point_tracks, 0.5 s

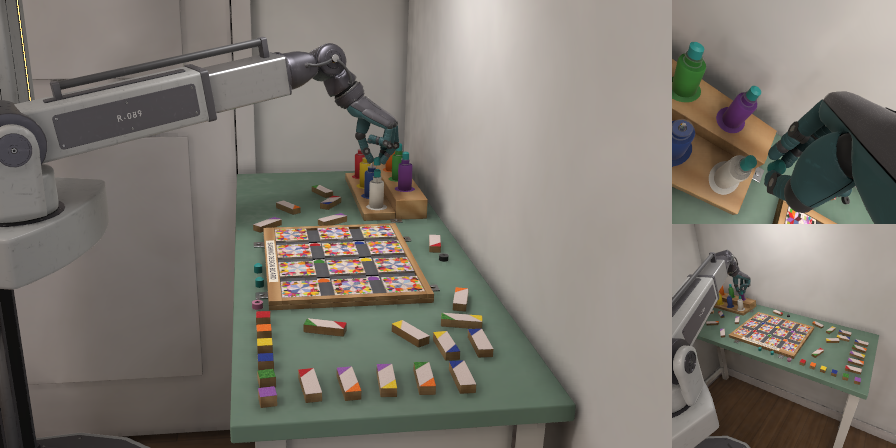R 89 -143 1653, -1 94 33, 100 -1 4, 10, tips 15 33 122, 24 57 122, 6 59 123, -8 31 75, -18 32 67. Base. Camera 557, 0 -94 -34
0: (377.8, 99.7, 1.613)
1: (369.5, 155.8, 1.652)
2: (383.5, 155.7, 1.653)
3: (0.015, 0.033, 0.122)
4: (0.024, 0.057, 0.122)
5: (0.006, 0.059, 0.123)
6: (-0.008, 0.031, 0.075)
7: (-0.018, 0.032, 0.067)
base: (0.000, 0.000, 0.000)

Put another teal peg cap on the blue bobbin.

0: (372.0, 95.1, 1.705)
1: (364.6, 148.3, 1.744)
2: (377.1, 148.3, 1.745)
3: (0.015, 0.035, 0.122)
5: (0.006, 0.058, 0.123)
6: (-0.008, 0.031, 0.076)
7: (-0.018, 0.032, 0.069)
